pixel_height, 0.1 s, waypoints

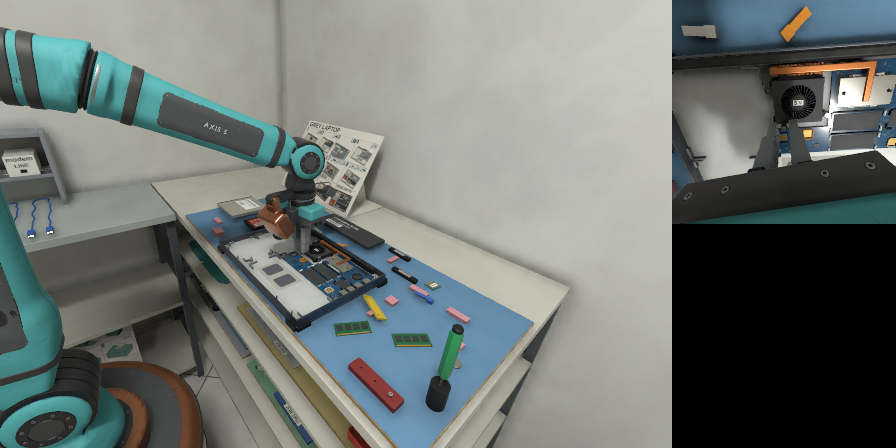R -67 387 669, 0 100 0, 76 0 -65, 15. Camera 431, 2 43 90, 100 -5 0

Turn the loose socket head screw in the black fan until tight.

R301245043500500500498
